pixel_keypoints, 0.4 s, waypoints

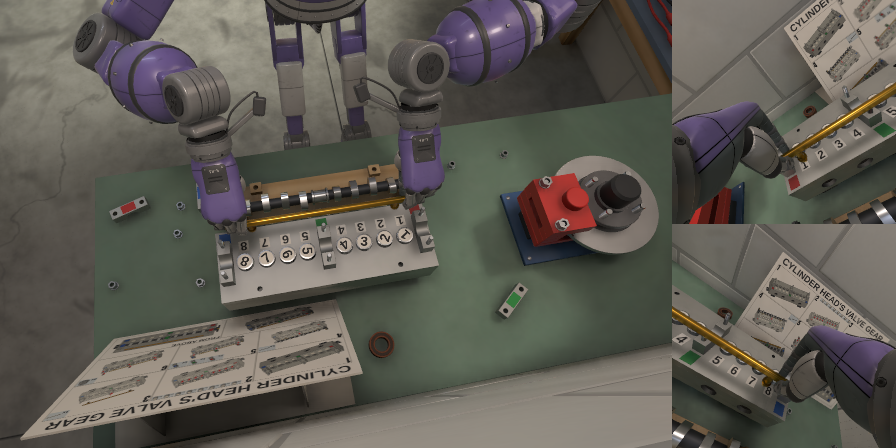R -158 -3 744, -1 43 90, 18 89 -42, 0, tips 15 37 124, 16 59 125, 7 45 62, -10 43 56. L 120 -48 769, -1 43 90, -18 -89 42, 0, tips 15 -37 124, 16 -59 125, 7 -44 63, -10 -42 56. Base. Camera 868, 3 -36 -93

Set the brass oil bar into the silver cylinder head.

R394524456408560462409577461t502516494i502484494m500500500r500499501 L592476458576516465580536461t502485494i502516494m500500500r500500501
